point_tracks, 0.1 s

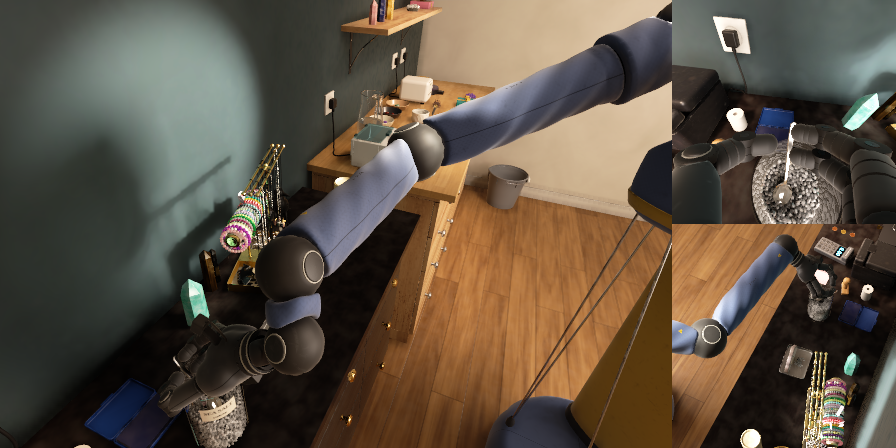R -256 241 640, -77 34 54, 32 -52 79, 14, tips 0 -19 158, 15 17 160, -15 17 160. Camera 1540, 3 -83 -56
0: (224.8, 358.7, 0.575)
1: (173.3, 378.0, 0.627)
2: (186.3, 361.2, 0.654)
3: (0.000, -0.019, 0.158)
4: (0.015, 0.017, 0.160)
5: (-0.015, 0.017, 0.160)

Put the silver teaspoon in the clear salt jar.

0: (225.3, 355.9, 0.570)
1: (173.3, 375.6, 0.622)
2: (186.6, 358.6, 0.649)
